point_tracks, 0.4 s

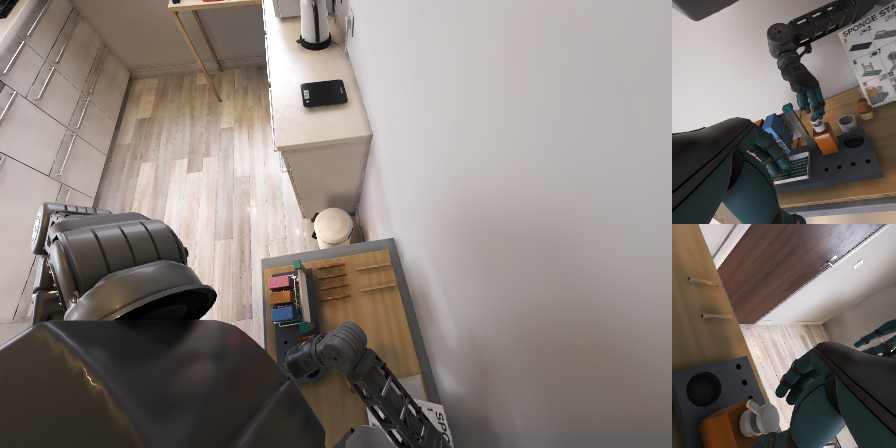R -90 353 626, -19 16 97, -78 57 -24, 39, tips 15 20 124, 23 74 126, 7 74 125, -10 40 66. L -343 370 543, 20 33 92, -82 57 -3, 52, tips 15 -13 125, 23 -81 126, 7 -80 125, -10 -40 66. Base. Camera 888, 0 -39 -92
0: (305.3, 370.1, 0.509)
1: (311.3, 342.1, 0.633)
2: (294.0, 357.1, 0.618)
3: (0.015, 0.020, 0.124)
4: (0.023, 0.074, 0.126)
5: (0.007, 0.074, 0.125)
6: (-0.010, 0.040, 0.066)
10: (145.2, 393.9, 0.433)
11: (181.3, 384.4, 0.542)
12: (206.2, 367.0, 0.544)
13: (0.015, -0.013, 0.125)
14: (0.023, -0.081, 0.126)
15: (0.007, -0.080, 0.125)
16: (-0.010, -0.040, 0.066)
base: (0.000, 0.000, 0.000)

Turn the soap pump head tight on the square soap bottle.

0: (310.5, 361.3, 0.516)
1: (306.8, 337.6, 0.637)
2: (298.4, 360.1, 0.616)
3: (0.015, 0.019, 0.124)
6: (-0.010, 0.040, 0.065)
10: (145.2, 393.7, 0.433)
11: (181.2, 384.3, 0.543)
12: (206.2, 366.8, 0.545)
